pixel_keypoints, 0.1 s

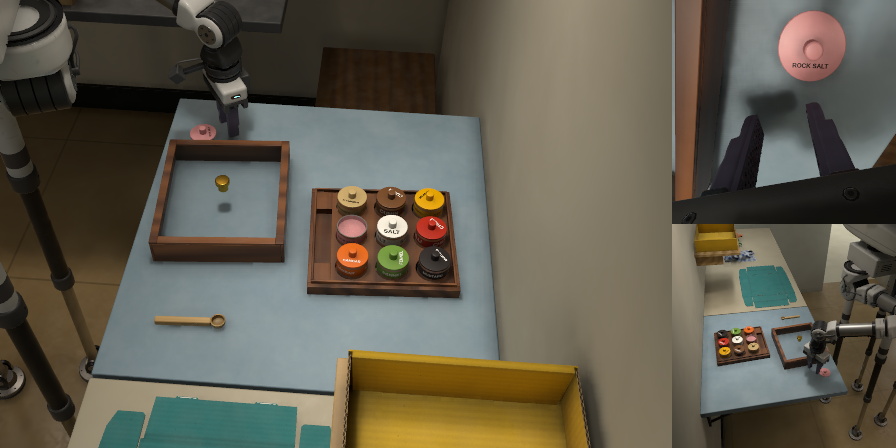R -209 -197 1475, -3 66 75, -46 -67 58, 36. Base. Camera 1026, 2 -66 -75

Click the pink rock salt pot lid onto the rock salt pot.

R387274499397361499386335499 B474507500
